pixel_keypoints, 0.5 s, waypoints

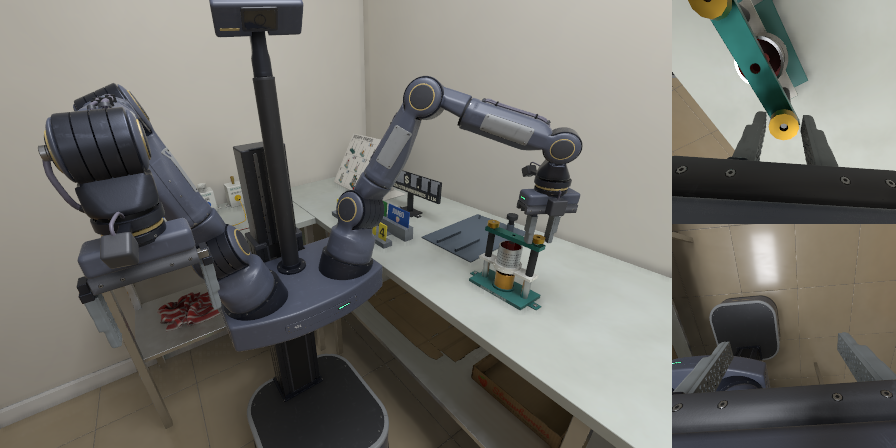R -222 121 415, 6 90 43, -86 27 -44, 110. L 495 33 770, 6 90 43, 100 -4 -6, 36. Base. Camera 588, -6 -90 -43

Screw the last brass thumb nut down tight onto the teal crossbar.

R301516500 L710450501707516509692521492
